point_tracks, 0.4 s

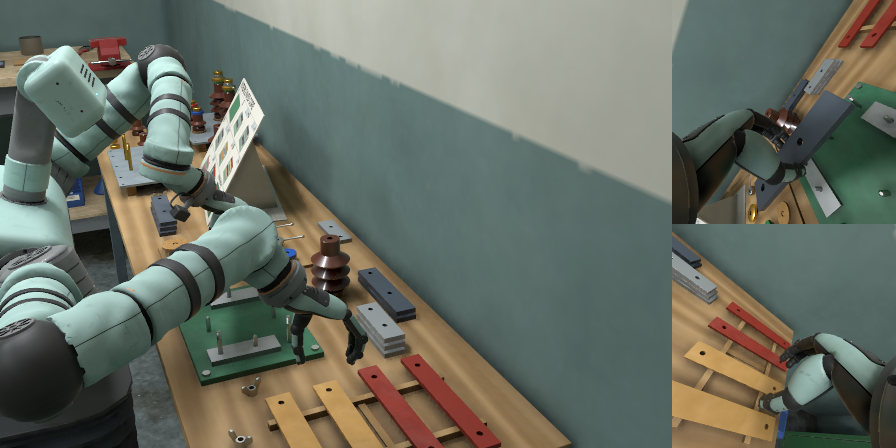R -14 173 957, 1 92 40, 99 -6 10, 53, tips 13 7 105, 18 72 105, 3 72 105. L -175 36 1255, -1 84 55, -93 19 -31, 34, tips 14 -15 104, 18 -61 105, 4 -62 105. Base. Camera 1493, -2 -92 -40
0: (323.2, 273.3, 0.909)
1: (297.3, 355.7, 0.953)
2: (351.8, 351.5, 0.961)
3: (0.013, 0.007, 0.105)
4: (0.018, 0.072, 0.105)
5: (0.003, 0.072, 0.105)
10: (229.9, 184.3, 1.189)
11: (219.3, 246.9, 1.247)
12: (249.3, 240.9, 1.264)
13: (0.014, -0.015, 0.104)
14: (0.018, -0.061, 0.105)
15: (0.004, -0.062, 0.105)
base: (0.000, 0.000, 0.000)

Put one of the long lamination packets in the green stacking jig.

0: (323.0, 273.5, 0.909)
1: (297.2, 355.9, 0.953)
2: (351.9, 351.7, 0.960)
3: (0.013, 0.006, 0.105)
4: (0.018, 0.073, 0.105)
10: (197.5, 220.0, 1.192)
11: (191.8, 280.0, 1.252)
12: (213.6, 275.4, 1.264)
13: (0.016, -0.042, 0.096)
14: (0.018, -0.043, 0.100)
15: (0.004, -0.052, 0.102)
